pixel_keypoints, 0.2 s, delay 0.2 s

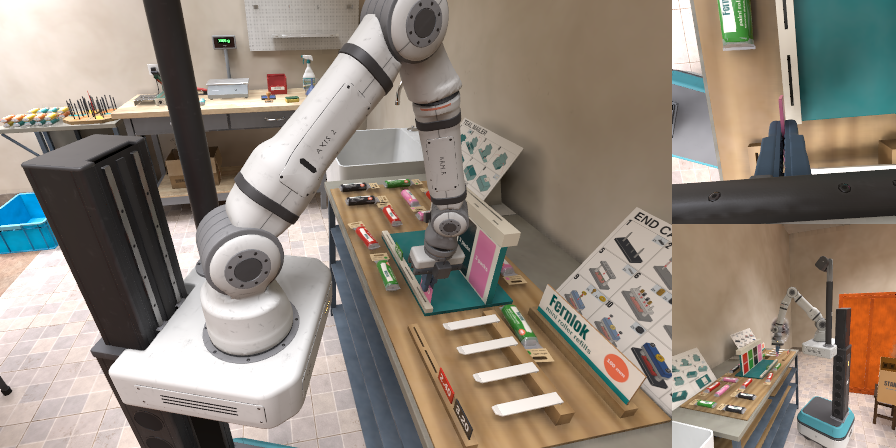R 221 148 883, -3 74 67, 98 -10 15, 2. Base. Camera 1491, -1 -86 -51

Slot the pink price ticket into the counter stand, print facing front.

R597534554584583550590582549 B500500500
